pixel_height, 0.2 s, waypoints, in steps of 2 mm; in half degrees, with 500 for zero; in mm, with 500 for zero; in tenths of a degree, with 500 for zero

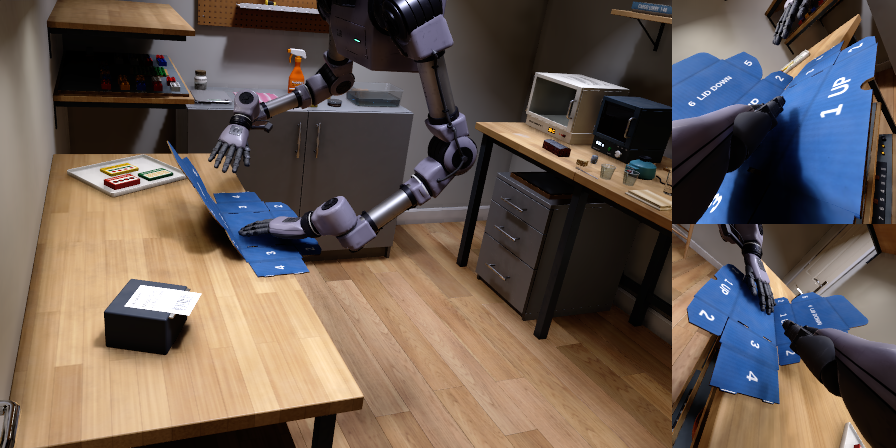R -241 603 1676, -17 96 -20, 1 -20 -98, 30, tips 55 104 74, 30 144 96, 5 154 101, -20 144 97, -44 119 89. L -80 697 1377, -29 95 13, 86 32 -40, 22, tips 55 -104 74, 29 -136 104, 5 -145 110, -19 -139 104, -44 -122 85. Base. Camera 1485, 4 40 92, 99 -11 0

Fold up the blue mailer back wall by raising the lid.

R249172446496495516501i500500500m500501499r500500501l499503496 L275245404498494493493t500501501i500500500m500514510r500498497l500498497 B501501500
